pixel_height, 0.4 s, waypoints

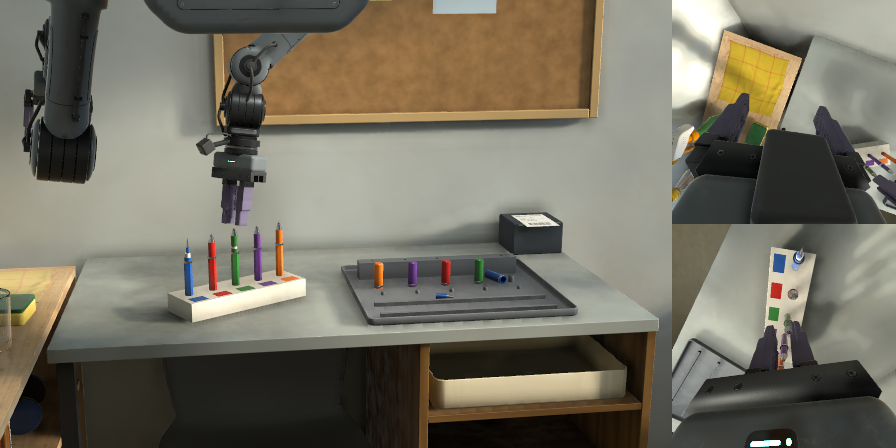R -195 407 1790, -10 98 -14, -84 -1 54, 22. L -547 253 1869, -24 90 37, 94 13 30, 94. Base. Camera 579, 0 23 97, 100 0 0

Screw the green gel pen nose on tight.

R233230145518460492500 L055132326500500500500 B500500500
